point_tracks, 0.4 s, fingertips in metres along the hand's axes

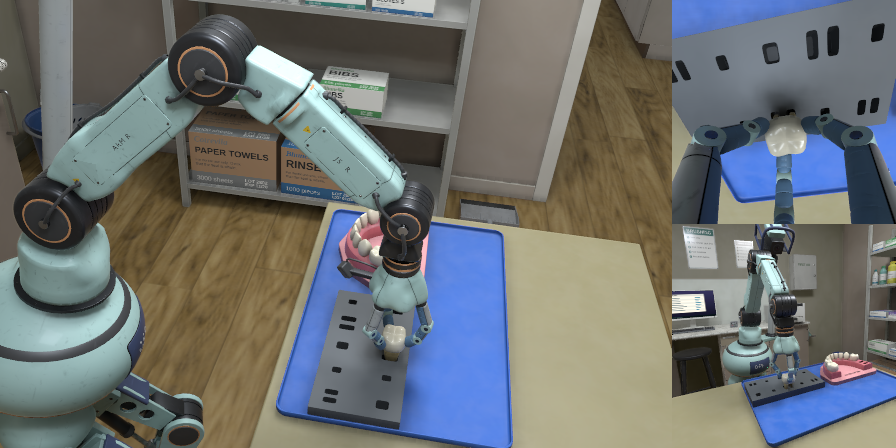R 95 186 1164, -4 81 59, 77 -36 54, 38, tips 0 -26 146, 25 14 146, -23 14 146. Base. Camera 905, 5 -81 -59
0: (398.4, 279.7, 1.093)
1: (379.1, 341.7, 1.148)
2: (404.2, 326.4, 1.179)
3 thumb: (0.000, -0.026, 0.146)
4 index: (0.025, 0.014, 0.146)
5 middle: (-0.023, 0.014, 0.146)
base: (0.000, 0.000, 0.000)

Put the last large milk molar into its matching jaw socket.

0: (402.5, 253.6, 1.082)
1: (384.1, 314.1, 1.143)
2: (405.4, 305.5, 1.162)
3 thumb: (0.000, -0.005, 0.137)
4 index: (-0.001, 0.000, 0.132)
5 middle: (0.002, -0.001, 0.132)
